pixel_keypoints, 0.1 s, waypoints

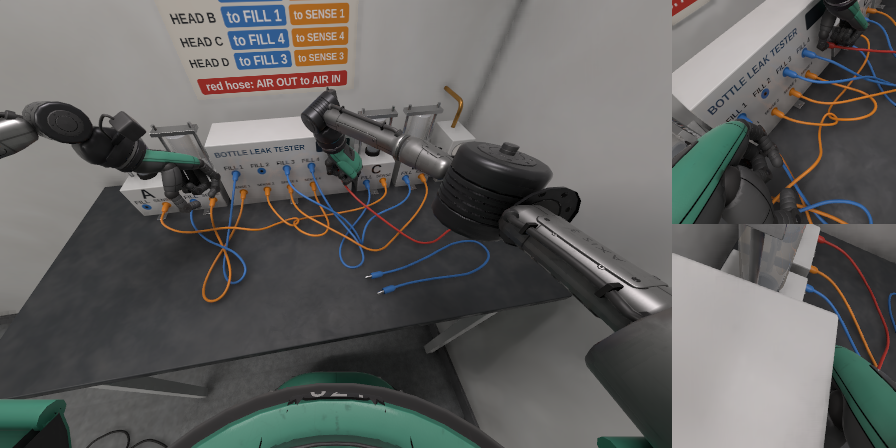R 7 -133 659, -32 40 86, 94 22 25, 0, tips 15 37 105, 18 58 107, 7 45 63, -10 42 56, -22 41 51. L -269 -41 480, 24 80 56, -34 61 -72, 14, tips 17 -27 106, 17 -67 107, 7 -44 74, -10 -40 66, -21 -39 60. Base. Head 0 47. Camera 1351, 0 -63 -78

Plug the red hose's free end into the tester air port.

R517384507497426506504428506t506520486i505479486m500500500r500500500l500500501 L335384505364476500379461509t500500500i500500500m500500500r500500499l499500500 B500500500 E498497
